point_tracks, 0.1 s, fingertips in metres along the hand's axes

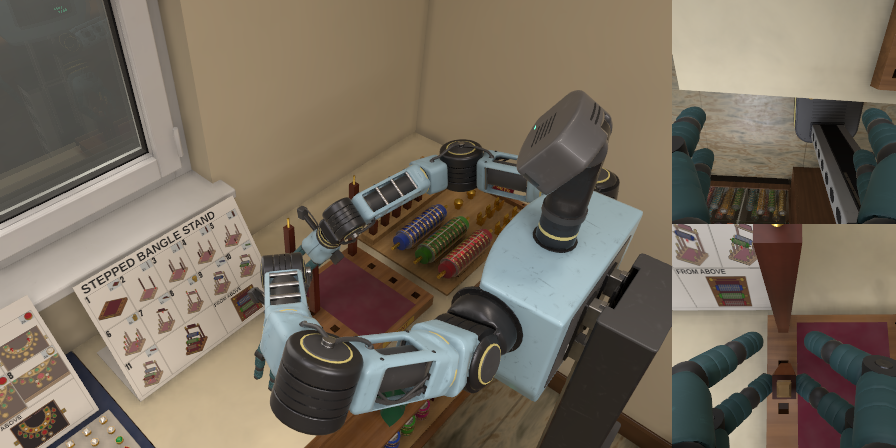R -64 83 1359, -36 42 83, 69 -48 54, 30, tips 19 -23 131, 19 23 131, -19 15 129, -19 -15 129. L -85 245 1106, 0 75 67, 65 -51 57, 112, tips 19 66 131, 19 -66 131, -19 -66 131, -19 66 131. Base. Camera 1174, 0 -75 -66
0: (325.5, 238.5, 1.259)
1: (299.6, 264.9, 1.345)
2: (315.0, 253.8, 1.372)
3 thumb: (0.019, -0.023, 0.131)
4 index: (0.019, 0.023, 0.131)
5 middle: (-0.019, 0.015, 0.129)
6 ring: (-0.019, -0.015, 0.129)
10: (286.0, 312.8, 1.026)
11: (313.3, 332.6, 1.143)
12: (264.7, 377.3, 1.068)
13 thumb: (0.019, 0.066, 0.131)
14 index: (0.019, -0.066, 0.131)
15 middle: (-0.019, -0.066, 0.131)
16 ring: (-0.019, 0.066, 0.131)
base: (0.000, 0.000, 0.000)

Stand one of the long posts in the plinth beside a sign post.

0: (323.5, 239.3, 1.261)
1: (297.8, 265.7, 1.347)
2: (313.2, 254.5, 1.374)
5 middle: (-0.019, 0.004, 0.124)
6 ring: (-0.019, -0.003, 0.124)
10: (286.1, 312.8, 1.026)
11: (313.3, 332.6, 1.143)
12: (264.6, 377.3, 1.068)
